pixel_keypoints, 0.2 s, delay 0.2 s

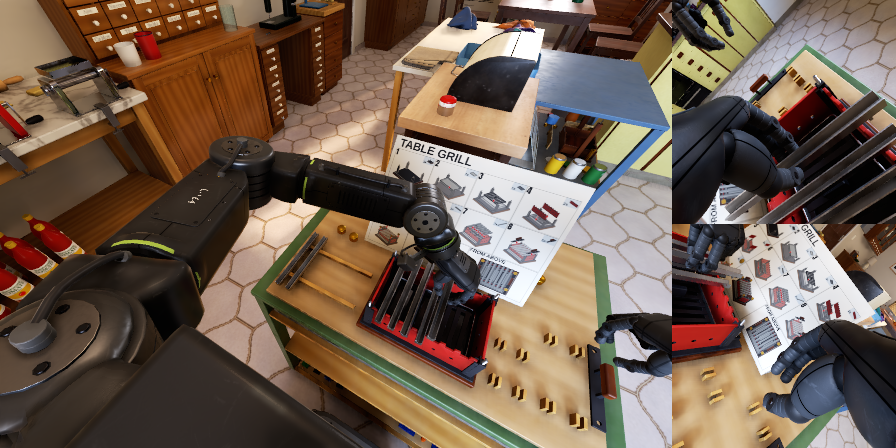R 414 187 403, -1 57 82, -10 -81 57, 18, tips 13 24 104, 20 55 106, 6 55 106, -8 34 55, -18 33 49. L 216 138 528, -1 66 75, -87 -38 32, 10, tips 12 -26 104, 20 -48 105, 5 -48 105, -8 -36 47, -18 -35 43. Base. Head 29 49. Camera 641, 0 -66 -75

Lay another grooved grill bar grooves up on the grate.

R860655500t500500500m500499500r500500499l500500499 L635570533607613524617621530t501491498i499504498m500504498r500501501l500500500 B500500500
